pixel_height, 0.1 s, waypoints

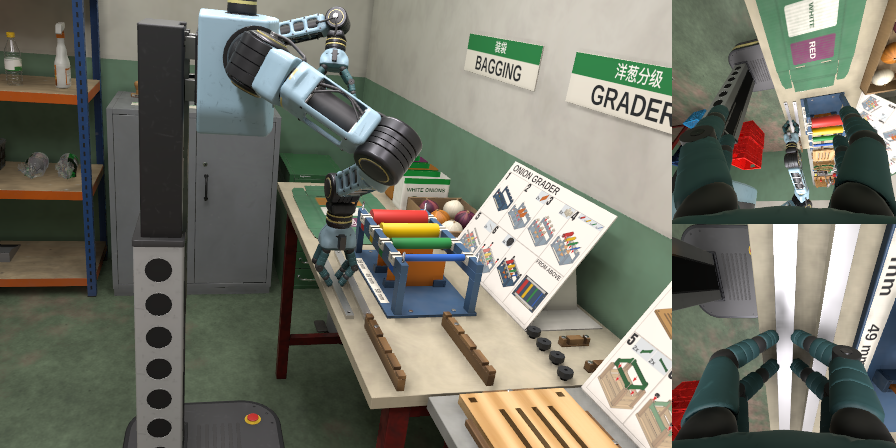R 53 605 1267, 1 100 0, 98 -1 22, 11, tips 19 -13 130, 19 15 131, -19 14 131, -19 -13 130. L 11 260 1730, 0 92 -39, 100 0 -1, 112, tips 19 66 131, 19 -66 131, -19 -66 131, -19 66 131. Base. Camera 620, 3 35 94, 100 -10 0

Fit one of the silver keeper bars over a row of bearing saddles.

R333268036500500500489t500524486i500463475m500462475r500536476 L330096360500500499500 B500500500
